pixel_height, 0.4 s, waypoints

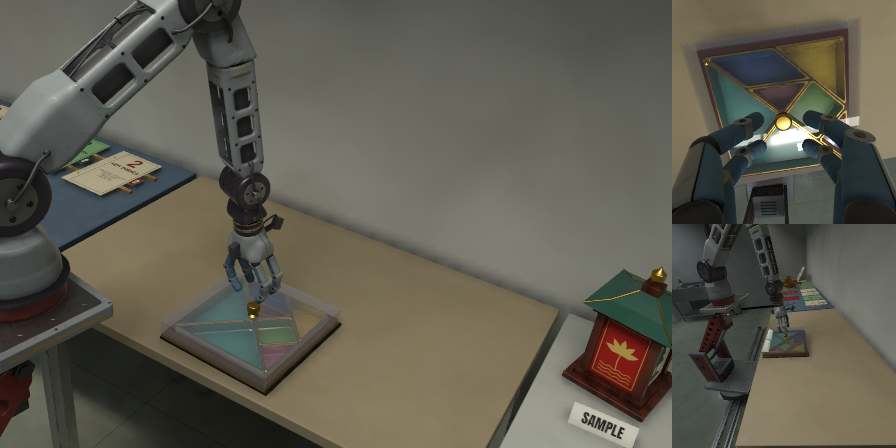R -89 905 1252, 10 99 8, 78 -3 -63, 43, tips 18 -30 147, 18 29 147, -18 29 147, -18 -30 147. Base. Camera 1027, 5 51 86, 100 -9 0

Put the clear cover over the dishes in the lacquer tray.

R254260187523500470501t500500500i500501500m500501500r500500500 B500500500
